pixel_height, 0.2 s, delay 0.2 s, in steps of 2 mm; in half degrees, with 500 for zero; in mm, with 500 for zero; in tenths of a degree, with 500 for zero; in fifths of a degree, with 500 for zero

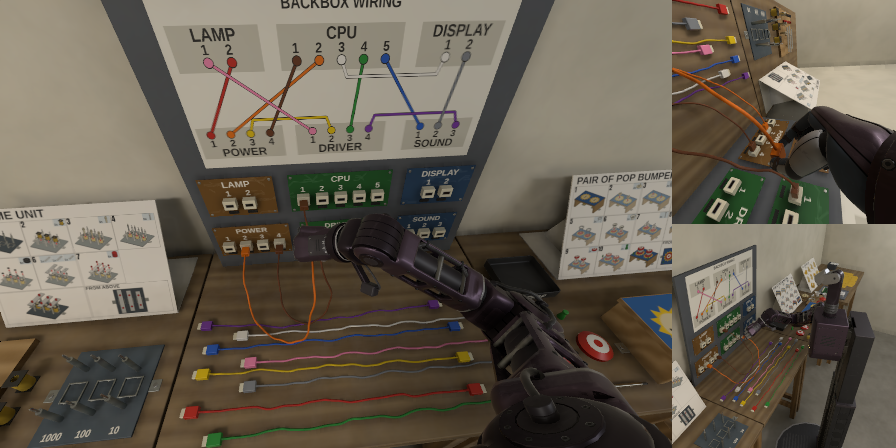R -52 423 371, -10 73 68, -99 -2 -11, 7, tips 12 26 104, 13 54 105, 5 38 53, -8 36 47, -18 36 42. Base. Head -23 43. Camera 1527, 0 68 73, 100 0 0

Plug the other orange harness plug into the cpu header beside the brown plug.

R322219561497500501493t502515495i502485494m500500500r500500501l500500500 B500500500
